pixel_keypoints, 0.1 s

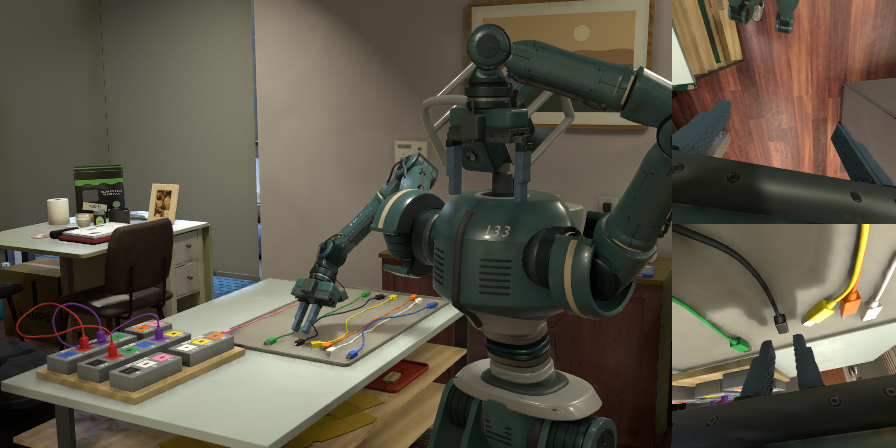R -84 252 1987, -36 84 -40, 82 8 -56, 21. L 223 -50 1208, 1 99 17, 67 12 -74, 110. Base. Camera 633, -1 -99 -17

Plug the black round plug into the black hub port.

R486599505458656501472660501 L650327500
